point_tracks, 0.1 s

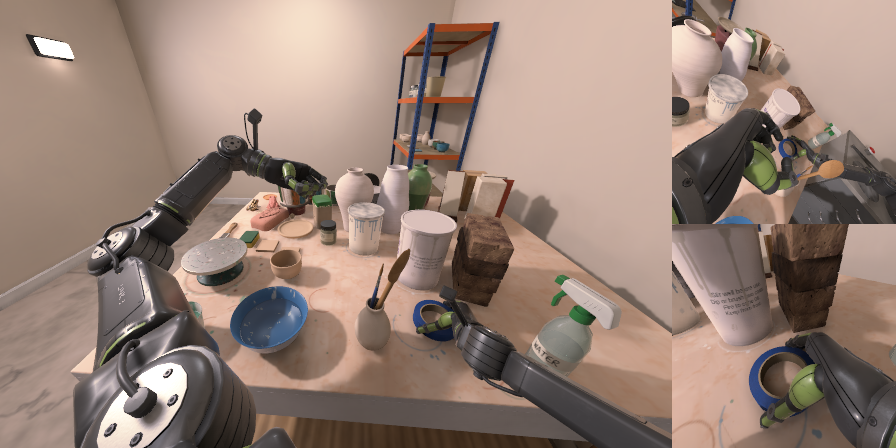R 263 249 597, -36 41 84, 81 -31 50, 96, tips 15 -15 122, 22 111 122, 4 110 126, -17 140 103, -37 122 87. L -43 -79 526, 66 63 -41, -65 19 -74, 16, tips 17 -25 106, 17 -68 107, 6 -43 74, -10 -40 66, -21 -39 59. Camera 522, 0 -88 -47
0: (473.3, 313.4, 0.497)
1: (420.2, 328.4, 0.568)
2: (445.8, 305.6, 0.626)
3: (0.015, -0.015, 0.122)
4: (0.022, 0.111, 0.122)
5: (0.004, 0.110, 0.126)
6: (-0.017, 0.140, 0.103)
7: (-0.037, 0.122, 0.087)
10: (287.7, 163.0, 0.576)
11: (311.4, 190.0, 0.513)
12: (322.2, 188.7, 0.539)
13: (0.017, -0.025, 0.106)
14: (0.017, -0.068, 0.107)
15: (0.006, -0.043, 0.074)
16: (-0.010, -0.040, 0.066)
17: (-0.021, -0.039, 0.059)

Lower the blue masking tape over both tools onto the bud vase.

0: (473.2, 313.6, 0.497)
1: (420.7, 328.2, 0.570)
2: (445.5, 306.1, 0.626)
3: (0.011, -0.005, 0.124)
4: (0.021, 0.100, 0.126)
5: (0.004, 0.095, 0.128)
6: (-0.017, 0.139, 0.103)
7: (-0.037, 0.123, 0.086)
10: (287.8, 163.0, 0.576)
11: (311.4, 190.0, 0.513)
12: (322.4, 188.7, 0.540)
14: (0.017, -0.069, 0.107)
15: (0.006, -0.044, 0.073)
16: (-0.010, -0.041, 0.065)
